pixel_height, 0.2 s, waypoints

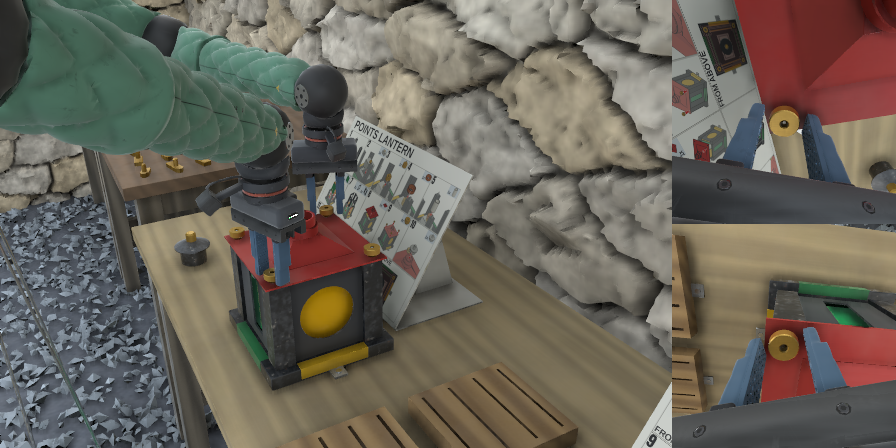R -111 463 813, 0 100 0, -71 0 71, 36. L -34 464 1038, 0 100 0, -100 0 -4, 36. Camera 660, -2 43 90, 100 4 0

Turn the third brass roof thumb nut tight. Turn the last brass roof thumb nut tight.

R271270196500500500464 L326206196500500500464
